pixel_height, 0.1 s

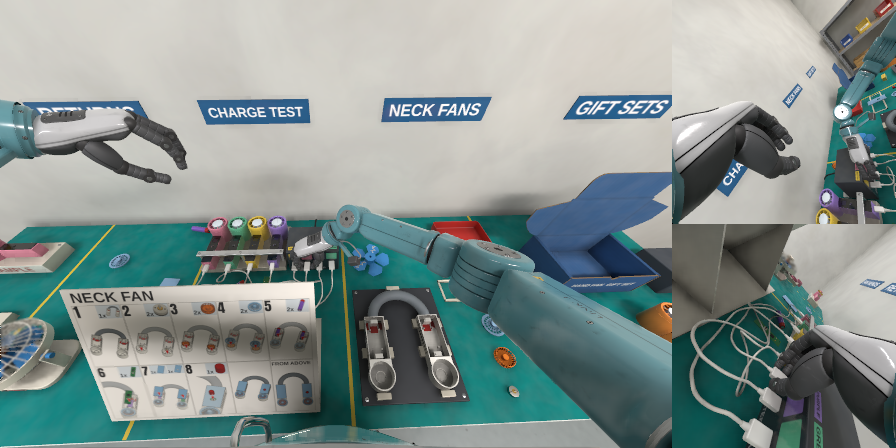R -84 554 369, -13 99 5, -99 -13 -4, 16, tips 15 32 124, 21 63 126, 4 63 126. L -279 205 329, 41 87 28, -71 50 -50, 21, tips 15 -29 124, 21 -64 125, 4 -65 125. Base. Head 0 46. Camera 607, 0 72 70, 100 0 0

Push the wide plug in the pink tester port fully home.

R306264054500500495484t500503500i500498499m500497500 L169168402500500500501t499500500i500500500m500499500 E500499
